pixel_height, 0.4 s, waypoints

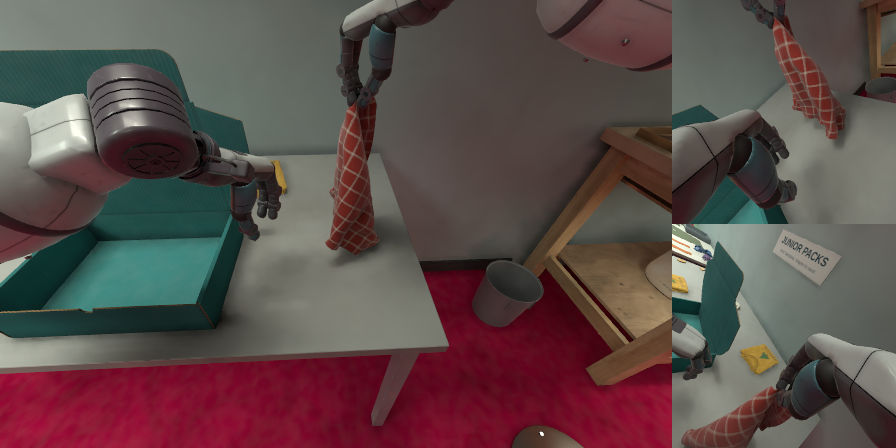R 43 146 499, -9 99 12, -67 -15 73, 0, tips 21 52 151, 30 69 154, 6 69 153. L -140 324 370, 0 100 1, -26 1 -96, 39, tips 21 -28 153, 30 -88 155, 6 -88 155. Base. Head -5 42. Camera 492, 0 67 74, 100 0 0

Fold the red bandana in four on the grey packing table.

R372079386505524504500t504521491i500486494m500495498 L260219168500500500499t500500500i500500500m500500500 B500500500 E499499
